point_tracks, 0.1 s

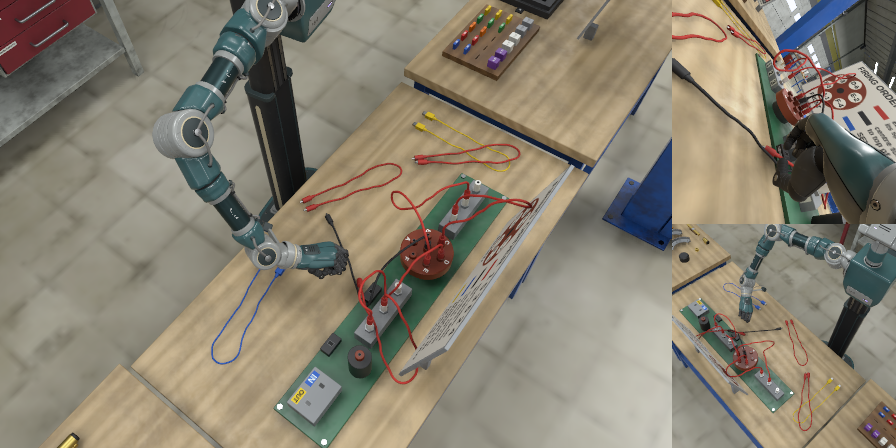R 0 120 1470, 43 61 66, 86 -50 -9, 5, tips 17 32 106, 18 62 108, 6 43 74, -10 40 67, -21 39 59. Base. Camera 2181, -5 -53 -85
0: (313.4, 242.4, 1.390)
1: (330.8, 272.9, 1.471)
2: (339.3, 267.9, 1.469)
3: (0.017, 0.032, 0.106)
4: (0.018, 0.062, 0.108)
5: (0.006, 0.043, 0.074)
6: (-0.010, 0.040, 0.067)
7: (-0.021, 0.039, 0.059)
base: (0.000, 0.000, 0.000)

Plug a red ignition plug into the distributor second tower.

0: (322.8, 248.8, 1.397)
1: (339.8, 278.9, 1.478)
2: (348.3, 274.1, 1.475)
4: (0.017, 0.062, 0.107)
6: (-0.010, 0.040, 0.066)
